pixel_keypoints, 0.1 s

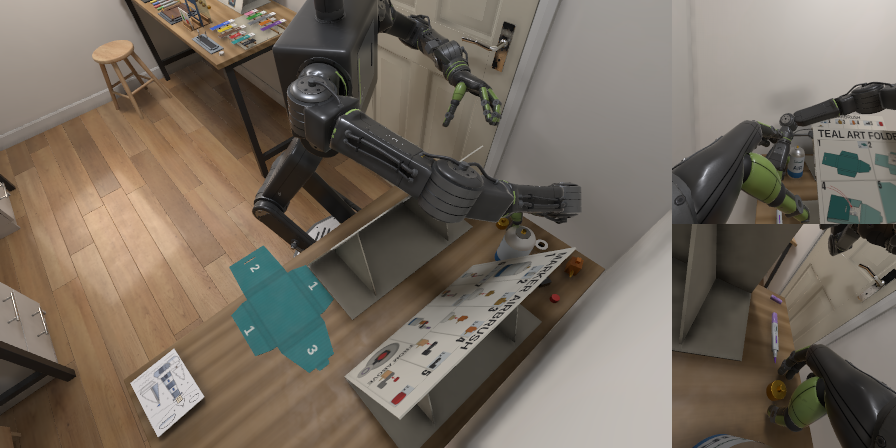R 448 -12 952, 9 59 80, -18 -78 60, 45, tips 15 16 124, 24 76 126, 6 77 125, -10 40 66, -22 39 60. L 328 -259 897, -19 98 -1, -66 -12 74, 96, tips 15 12 123, 21 -106 124, 4 -106 125, -13 -107 122, -28 -104 102. Base. Camera 825, -9 -59 -80

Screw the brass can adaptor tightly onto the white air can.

R680450508670506510661483504t500506500i500494500m500495500r500500500l500500500 L638274500i500500500m500500500l500500500 B500500500
